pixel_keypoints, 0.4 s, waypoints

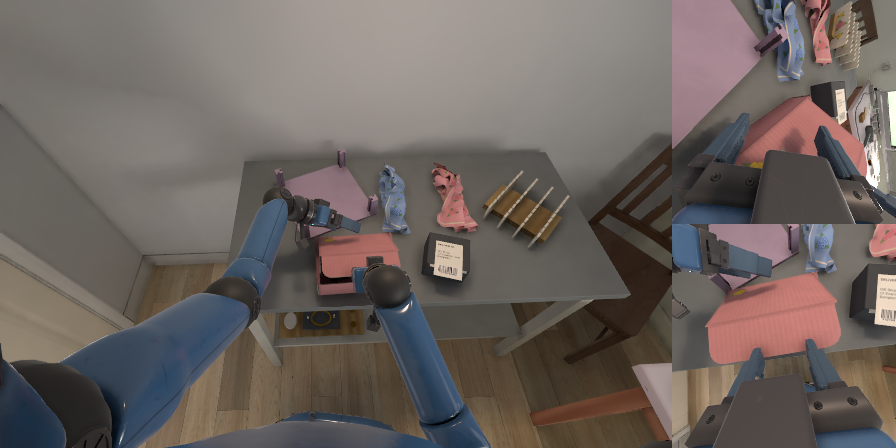R 80 119 793, -4 5 100, 100 -6 5, 60. L 24 7 952, 75 28 60, 61 4 -79, 94. Base. Camera 891, 0 -58 -81

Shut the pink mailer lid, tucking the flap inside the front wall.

R540589515514581513549577513 L478498503523517505498512504 B500500500
